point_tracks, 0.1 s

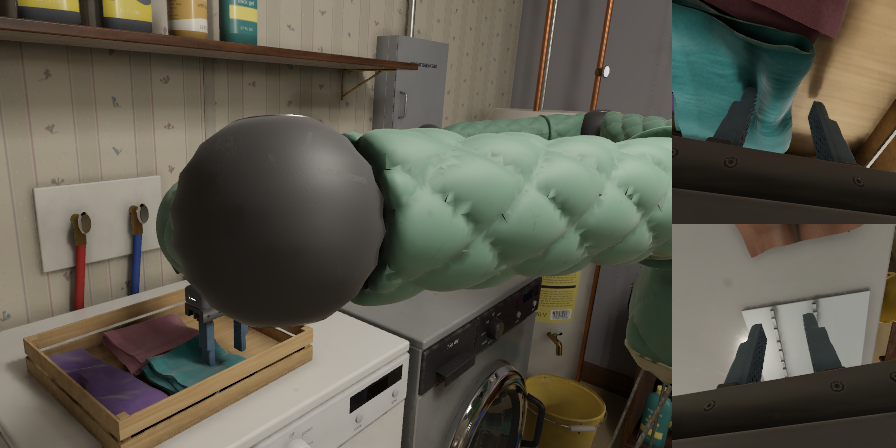R 245 -29 1429, -4 97 26, 62 -18 76, 38. L -181 204 814, -3 97 26, 64 -18 75, 52. Base. Camera 449, 4 -97 -26
0: (424.6, 171.1, 1.398)
1: (415.9, 214.6, 1.407)
2: (425.8, 211.3, 1.451)
10: (221.9, 279.4, 0.783)
11: (241.0, 340.7, 0.841)
12: (205.4, 357.0, 0.787)
base: (0.000, 0.000, 0.000)

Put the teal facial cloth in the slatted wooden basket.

10: (220.8, 273.0, 0.779)
11: (240.1, 335.0, 0.837)
12: (204.3, 351.1, 0.783)
